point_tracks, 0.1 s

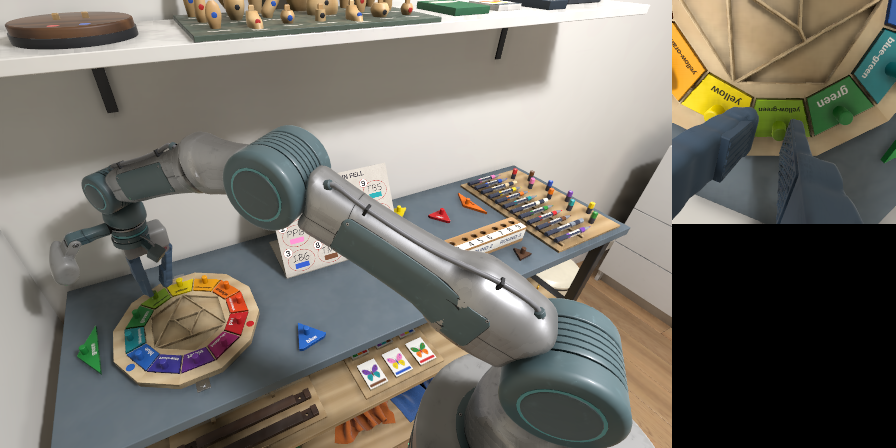R -402 138 809, -3 82 57, -75 36 -55, 22. Base. Camera 1467, 1 -80 -59
0: (134.0, 243.2, 0.740)
1: (159.3, 282.5, 0.820)
2: (139.4, 291.2, 0.797)
base: (0.000, 0.000, 0.000)

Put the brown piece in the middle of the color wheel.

0: (155.7, 232.4, 0.734)
1: (179.3, 273.1, 0.814)
2: (159.7, 281.6, 0.791)
